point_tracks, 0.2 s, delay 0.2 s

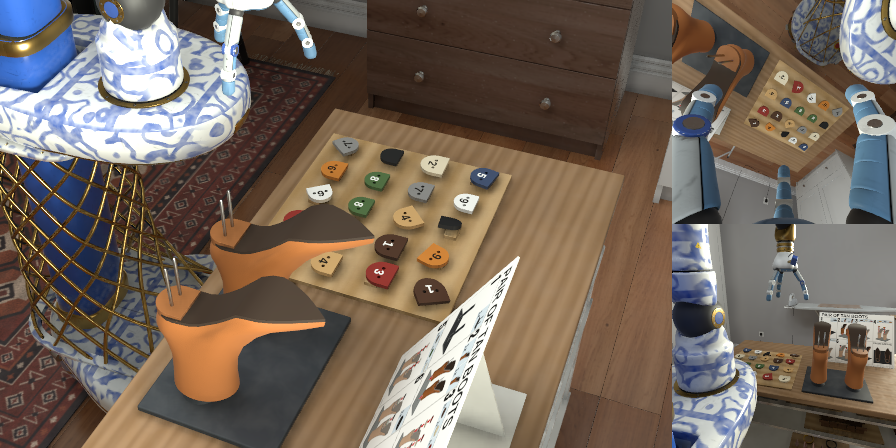R -118 -240 1340, 2 75 66, 35 -63 70, 142, tips 0 -82 147, 71 41 147, -71 41 147. Base. Camera 1100, -2 -75 -66
0: (245.4, -22.9, 1.260)
1: (227.8, 84.3, 1.283)
2: (274.3, 27.3, 1.396)
3: (0.000, -0.082, 0.147)
4: (0.071, 0.041, 0.147)
5: (-0.071, 0.041, 0.147)
base: (0.000, 0.000, 0.000)

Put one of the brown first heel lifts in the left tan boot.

0: (245.9, -18.9, 1.265)
1: (228.4, 87.9, 1.288)
2: (274.7, 30.8, 1.401)
